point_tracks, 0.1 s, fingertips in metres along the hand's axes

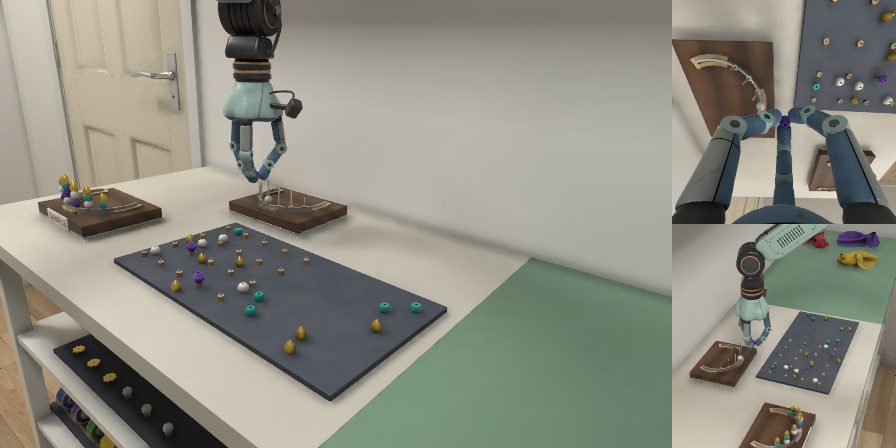R -137 -88 802, -3 94 35, -93 11 -36, 10, tips 0 -12 146, 13 7 146, -11 6 146. Base. Camera 303, 4 -94 -35
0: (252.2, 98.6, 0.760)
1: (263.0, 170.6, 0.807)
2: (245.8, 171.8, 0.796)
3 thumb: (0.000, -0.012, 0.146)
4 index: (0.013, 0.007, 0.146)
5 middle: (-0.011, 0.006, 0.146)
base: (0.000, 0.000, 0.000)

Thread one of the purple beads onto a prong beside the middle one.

0: (257.3, 97.3, 0.798)
1: (264.5, 166.2, 0.844)
2: (253.5, 166.9, 0.837)
3 thumb: (0.000, -0.007, 0.144)
4 index: (0.005, 0.004, 0.143)
5 middle: (-0.005, 0.003, 0.143)
